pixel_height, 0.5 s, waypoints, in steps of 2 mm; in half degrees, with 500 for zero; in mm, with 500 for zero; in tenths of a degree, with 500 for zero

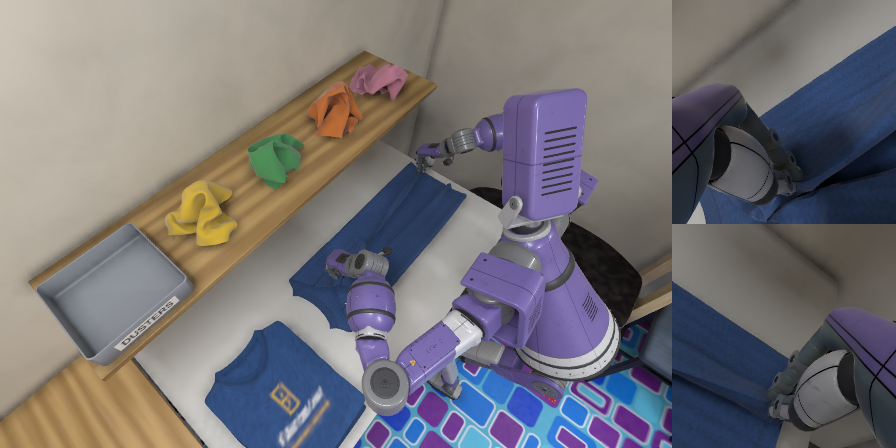R 330 1012 929, -1 100 -1, -76 0 65, 0, tips 15 42 124, 22 52 126, 6 51 125, -13 47 122. L 20 1005 493, 0 100 0, 76 0 -65, 0, tips 13 -43 124, 22 -48 125, 4 -52 126, -13 -47 121. Base. Camera 1826, 0 83 56, 100 0 0

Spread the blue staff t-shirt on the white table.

R421171401501499499500t505535479i497477488m499490494r500503500 L342274402500499500500t507466480i497519489m500511494r500498500 B499500500
